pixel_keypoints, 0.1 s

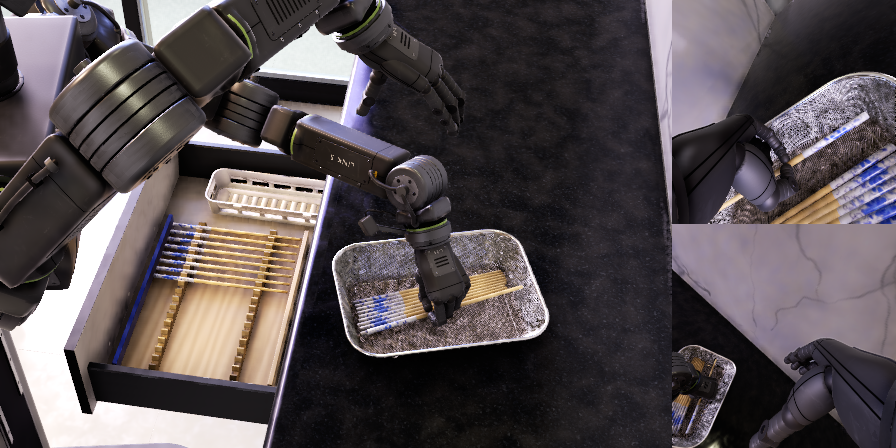R 80 -124 1108, -2 70 71, 99 10 -7, 81, tips 13 -10 103, 18 89 104, 3 90 105, -11 90 102, -24 88 86. L 139 133 1448, -1 70 71, -41 -65 64, 0, tips 15 -31 90, 17 -45 92, 6 -37 55, -8 -34 50, -18 -33 45. Base. Camera 1362, 1 -70 -71

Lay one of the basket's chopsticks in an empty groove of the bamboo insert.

R579196500 L601550499t501495498i500505497m500500499r500500499l500499499 B500500500
